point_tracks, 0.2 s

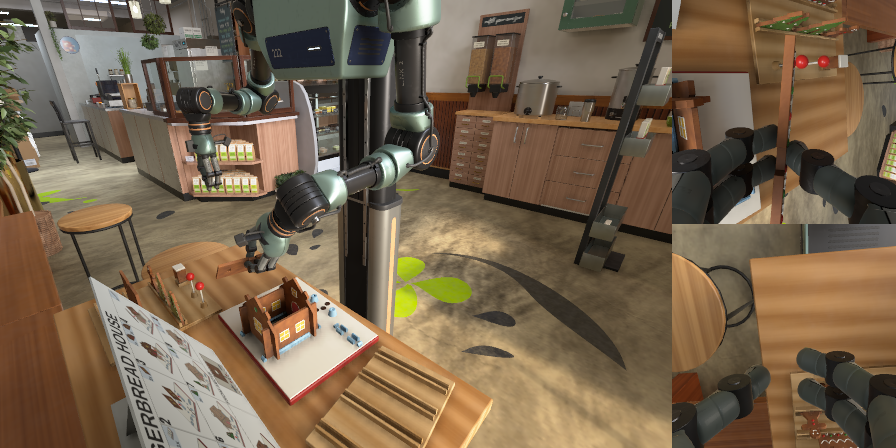R -378 -122 978, 2 91 41, 68 29 -68, 17, tips 0 -18 146, 12 17 147, -12 17 147. L -184 75 713, -54 49 68, -41 -86 29, 0, tips 0 8 145, 12 -9 146, -12 -10 146. Base. Camera 546, -2 -91 -42
0: (201.8, 142.2, 0.928)
1: (206.7, 181.3, 0.991)
2: (211.9, 183.9, 0.966)
3: (0.000, -0.018, 0.146)
4: (0.012, 0.017, 0.147)
5: (-0.012, 0.017, 0.147)
10: (273.8, 231.1, 0.632)
11: (249.5, 252.9, 0.716)
12: (252.6, 261.1, 0.710)
13: (0.000, 0.008, 0.145)
14: (0.012, -0.009, 0.146)
15: (-0.012, -0.010, 0.146)
base: (0.000, 0.000, 0.000)

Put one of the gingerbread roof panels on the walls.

0: (202.0, 142.1, 0.928)
1: (206.9, 181.2, 0.991)
2: (212.1, 183.8, 0.965)
10: (274.1, 231.0, 0.631)
11: (249.8, 252.8, 0.716)
12: (252.8, 261.0, 0.710)
13: (0.000, -0.011, 0.135)
14: (0.012, 0.008, 0.138)
15: (-0.012, 0.006, 0.139)
base: (0.005, -0.010, 0.091)
